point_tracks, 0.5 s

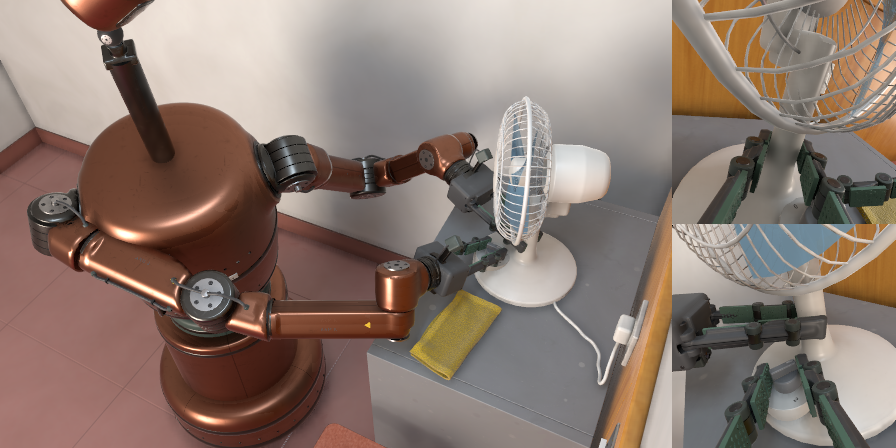R 316 53 1286, 78 -21 59, 60 53 -60, 31. L 381 26 1266, 58 67 -46, -81 46 -36, 33. Camera 1839, -9 -70 -71
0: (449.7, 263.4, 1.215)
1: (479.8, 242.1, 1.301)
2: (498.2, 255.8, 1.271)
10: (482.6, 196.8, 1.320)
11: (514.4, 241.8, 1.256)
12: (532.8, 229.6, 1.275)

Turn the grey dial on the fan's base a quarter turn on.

0: (439.5, 252.7, 1.237)
1: (485.4, 244.3, 1.295)
2: (490.6, 250.9, 1.281)
10: (482.5, 196.3, 1.319)
11: (520.1, 237.2, 1.260)
12: (527.1, 232.6, 1.267)
